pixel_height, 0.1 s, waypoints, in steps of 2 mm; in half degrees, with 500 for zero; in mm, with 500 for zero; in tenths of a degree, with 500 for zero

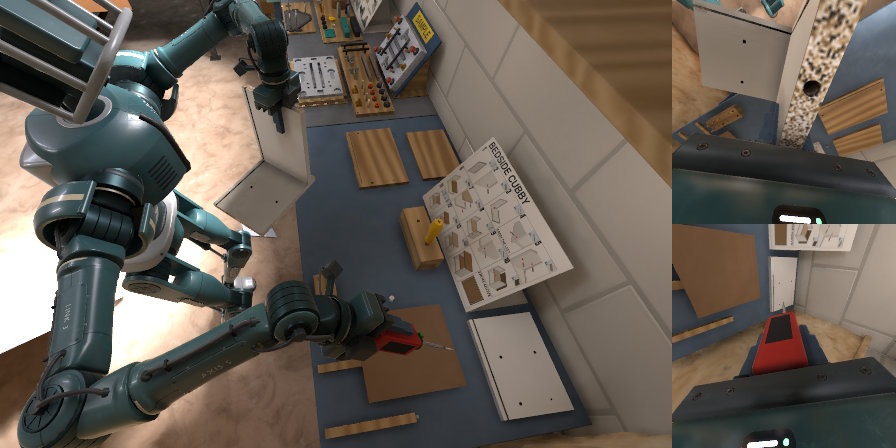R 102 538 117, 75 66 -1, 62 -70 35, 42. L -127 531 628, 1 100 -1, 55 0 83, 16. Base. Camera 1712, 1 85 53, 100 -1 0

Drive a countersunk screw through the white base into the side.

R415329600492489474479 L279105598499520501484 B499499500
